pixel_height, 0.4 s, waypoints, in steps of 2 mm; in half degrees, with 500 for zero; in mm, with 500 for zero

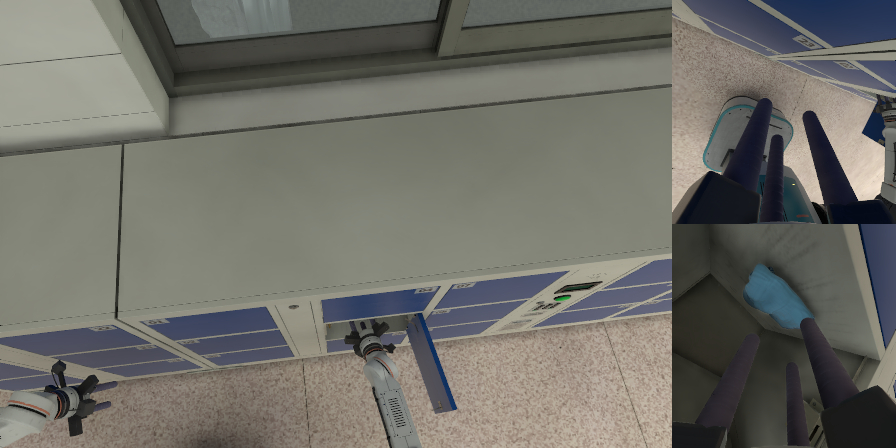R 72 1698 354, -21 59 78, 26 80 -53, 58. L -599 1393 95, 25 94 23, 70 -34 62, 44. Camera 2153, 0 93 37, 100 0 0

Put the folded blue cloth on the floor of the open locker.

R363304225489507507504 L104392380500500500500
